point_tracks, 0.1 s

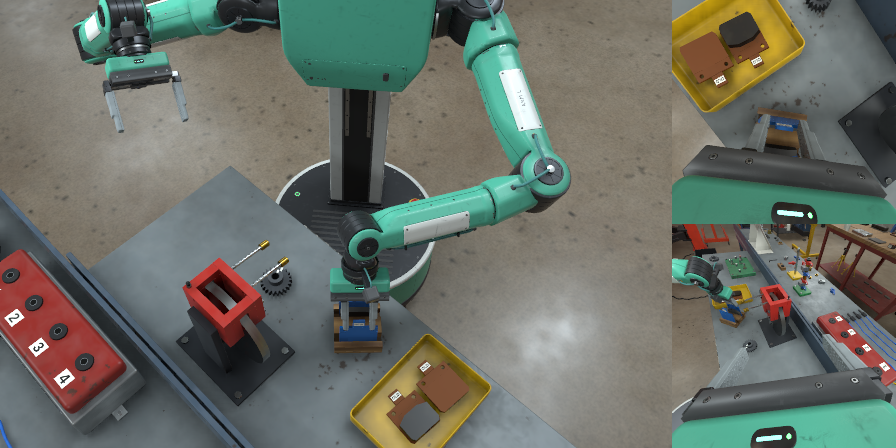R -346 -196 1169, 27 96 -2, -87 24 -43, 110. L 46 196 1231, 1 84 54, -100 1 0, 41. Base. Camera 1228, 0 -56 -83
0: (134.5, 58.1, 1.171)
1: (185.1, 113.4, 1.196)
2: (116.2, 125.0, 1.141)
10: (358.8, 273.7, 1.166)
11: (342.7, 322.1, 1.231)
12: (373.4, 321.7, 1.231)
base: (0.000, 0.000, 0.000)

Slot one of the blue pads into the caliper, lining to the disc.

0: (134.5, 58.2, 1.171)
1: (185.2, 113.4, 1.196)
2: (116.3, 125.0, 1.141)
10: (358.7, 273.8, 1.166)
11: (352.8, 322.3, 1.230)
12: (363.3, 322.2, 1.230)
